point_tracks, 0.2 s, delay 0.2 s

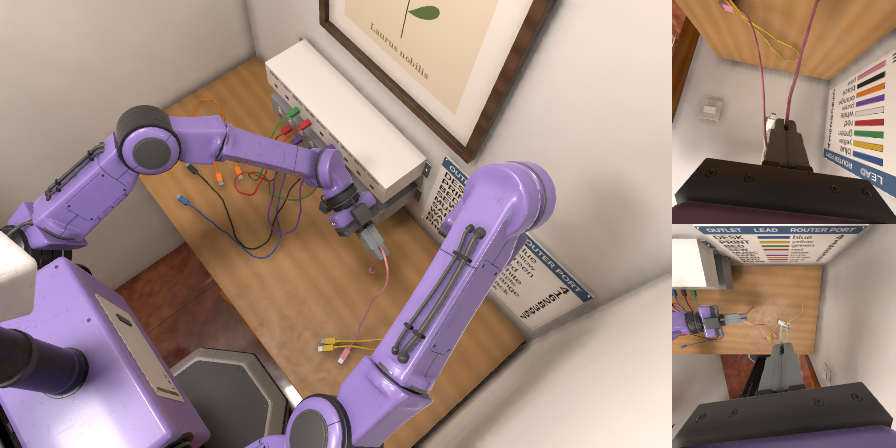R 189 51 719, 1 38 93, 76 59 -25, 4. L 91 58 1017, 55 81 20, 77 -59 27, 4. Base. Camera 1220, 1 -40 -91
0: (485.2, 227.7, 0.608)
1: (456.5, 252.7, 0.722)
2: (469.8, 262.6, 0.716)
10: (347.5, 203.9, 0.993)
11: (383.1, 247.6, 1.021)
12: (374.7, 254.4, 1.014)
base: (0.000, 0.000, 0.000)

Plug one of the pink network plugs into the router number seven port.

0: (484.4, 227.6, 0.608)
1: (456.8, 253.5, 0.721)
2: (468.1, 261.8, 0.716)
10: (347.3, 203.8, 0.994)
11: (382.3, 247.9, 1.021)
12: (375.2, 253.7, 1.015)
